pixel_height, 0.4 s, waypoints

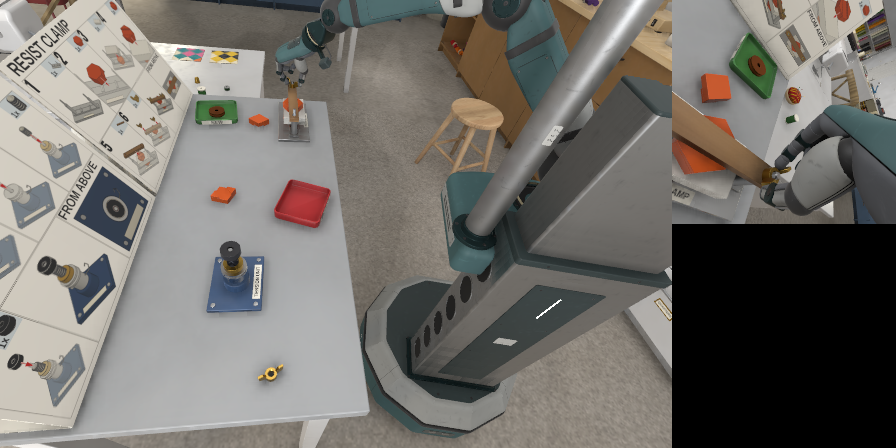R -71 453 906, 6 95 32, -99 0 16, 11, tips 15 28 125, 16 64 126, 6 43 74. Base. Camera 539, 9 75 65, 99 -11 0

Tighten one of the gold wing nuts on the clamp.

R291080087481525506489t502506499i499499499m500500500 B500500500
